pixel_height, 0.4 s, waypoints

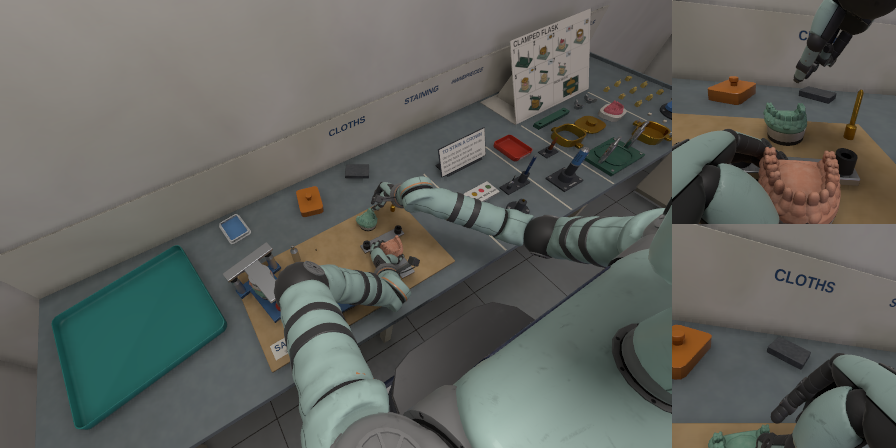R 56 720 593, -47 88 1, 1 0 100, 5, tips 13 27 104, 13 52 105, 6 37 62. L 100 798 477, 52 64 56, 74 0 -68, 47, tips 18 -9 104, 22 -69 105, 10 -68 103. Base. Camera 827, -6 80 59, 100 8 0

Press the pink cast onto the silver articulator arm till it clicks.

R373203105500500500499t500500500i500500500m500500500 L391251029497500498486t500484498i499508499m498507499 B500500500
